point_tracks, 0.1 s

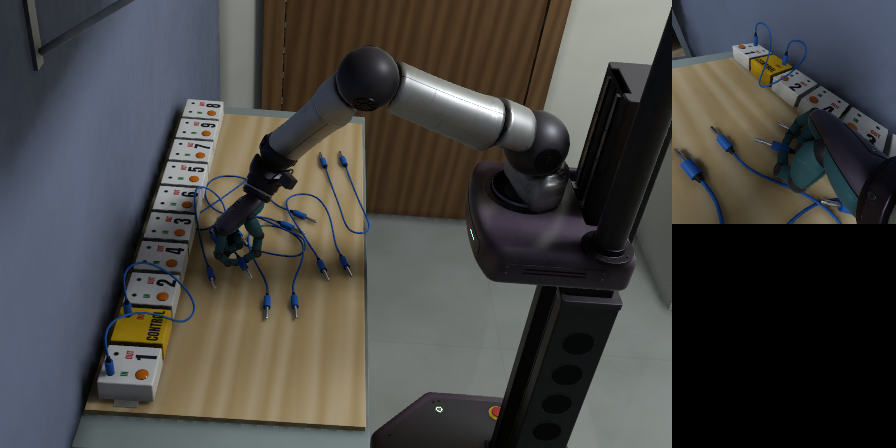R -185 81 1622, 10 95 28, -90 20 -38, 2, tips 18 34 106, 19 58 108, 7 45 62, -10 42 56, -22 42 51. Base. Camera 1111, 7 -79 -61
0: (231.6, 205.3, 1.589)
1: (245.1, 263.4, 1.627)
2: (234.4, 266.0, 1.618)
3: (0.018, 0.034, 0.106)
4: (0.019, 0.058, 0.108)
5: (0.007, 0.045, 0.062)
6: (-0.010, 0.042, 0.056)
7: (-0.022, 0.042, 0.051)
base: (0.000, 0.000, 0.000)

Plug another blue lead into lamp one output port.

0: (244.9, 217.2, 1.517)
1: (257.7, 274.2, 1.570)
2: (248.2, 277.5, 1.560)
3: (0.018, 0.040, 0.103)
4: (0.020, 0.052, 0.105)
6: (-0.010, 0.043, 0.055)
7: (-0.021, 0.041, 0.052)
